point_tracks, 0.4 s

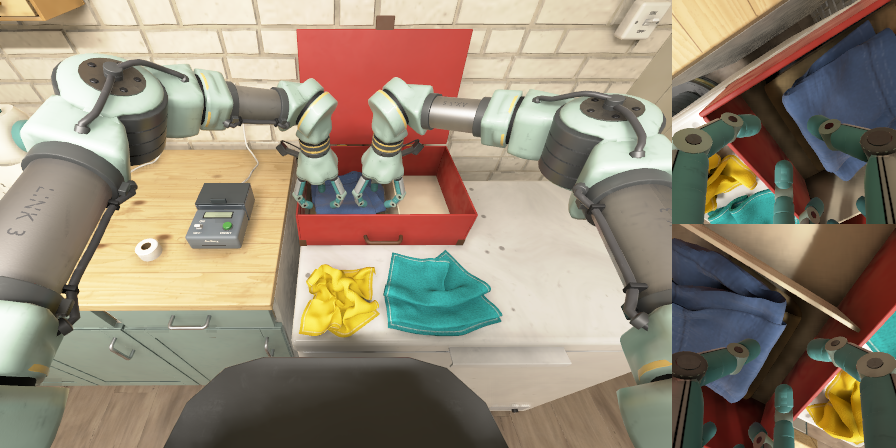R 95 -65 692, -3 58 81, -1 81 -58, 48, tips 0 -32 147, 28 16 147, -28 16 147. L -35 -62 691, 4 58 81, 0 -81 58, 48, tips 0 32 146, 28 -16 147, -28 -16 147. Base. Head 0 48. Camera 602, 0 -66 -75
0: (382.7, 158.0, 0.595)
1: (373.6, 185.7, 0.712)
2: (375.6, 207.2, 0.672)
3: (0.000, -0.032, 0.147)
4: (0.028, 0.016, 0.147)
5: (-0.028, 0.016, 0.147)
10: (315.8, 159.0, 0.594)
11: (320.7, 186.6, 0.711)
12: (319.9, 208.2, 0.672)
13: (0.000, 0.032, 0.146)
14: (0.028, -0.016, 0.147)
15: (-0.028, -0.016, 0.147)
base: (0.000, 0.000, 0.000)
head: (0.001, 0.839)

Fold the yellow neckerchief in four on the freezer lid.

0: (391.3, 150.1, 0.566)
1: (380.3, 180.5, 0.684)
2: (382.9, 202.4, 0.644)
10: (308.2, 151.0, 0.564)
11: (314.7, 181.3, 0.682)
12: (313.5, 203.5, 0.642)
13: (0.000, 0.033, 0.147)
